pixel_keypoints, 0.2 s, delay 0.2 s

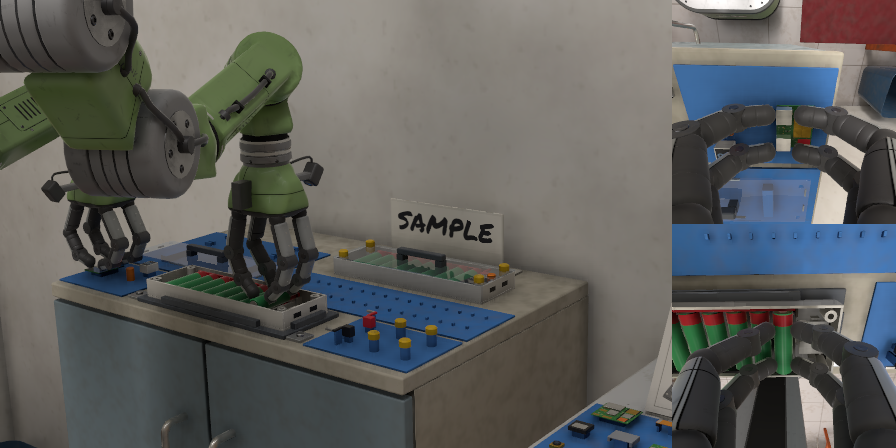R -75 73 1310, 3 97 24, 77 13 -62, 12, tips 18 -15 147, 18 14 147, -18 14 147, -18 -14 147. L -314 59 1516, 3 97 25, -76 -13 63, 14, tips 18 15 131, 18 -15 130, -18 -15 131, -18 15 131. Base. Camera 427, -4 -97 -24

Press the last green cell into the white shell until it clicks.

R430435500429581497441584503t500509500i500491500m500492500r500507500 L265435500266559499280565501t500501501i500499501m500500499r500500500 B500500500
